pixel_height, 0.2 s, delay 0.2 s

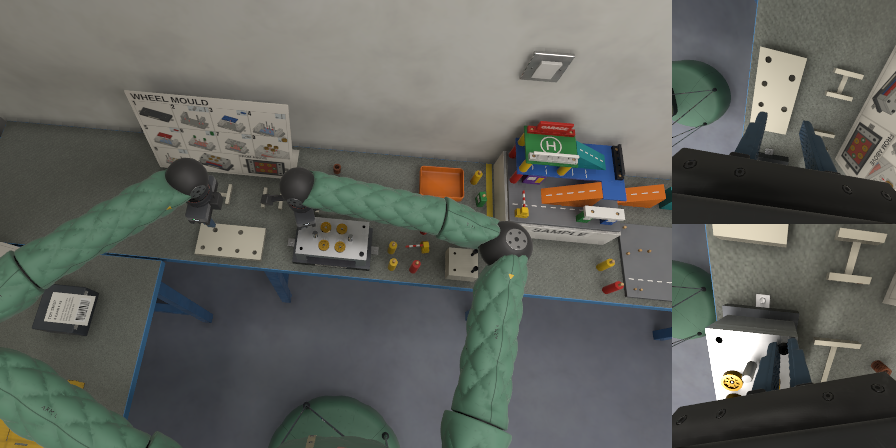R -86 1150 444, 0 100 0, -23 1 97, 12. L -318 1076 429, 1 100 0, 10 0 99, 42. Base. Camera 1248, 0 94 35, 100 0 0

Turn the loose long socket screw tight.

R304218100501500500515 L212214172 B500500500
